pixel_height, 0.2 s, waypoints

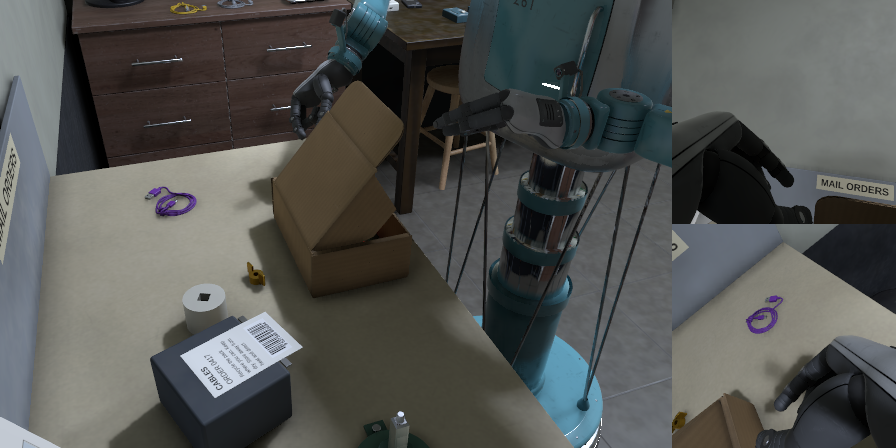R -41 456 956, -1 44 -90, -81 53 26, 12, tips 15 28 125, 15 66 125, 6 43 74. L 147 330 704, -89 37 25, 43 57 70, 12, tips 15 -28 124, 15 -66 125, 7 -43 74. Base. Camera 577, 0 57 82, 100 -1 0

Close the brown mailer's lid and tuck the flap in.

R285135115494480470499t500500500i500500500m500500500 L425081286470516506501t500500500i500499500m500500500 B500500500
